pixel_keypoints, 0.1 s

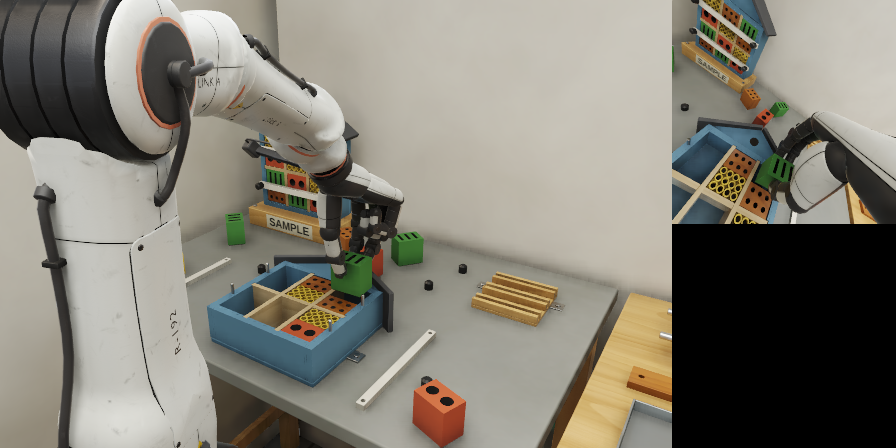R 25 58 956, 1 92 40, 59 -33 73, 35, tips 21 37 176, 34 92 178, 9 94 178, -14 60 79, -31 59 72. Base. Camera 1384, -2 -92 -39

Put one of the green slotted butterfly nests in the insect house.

R513453503506560510520547498t502516496i499491498m500494498r500500500l501499501 B500500500
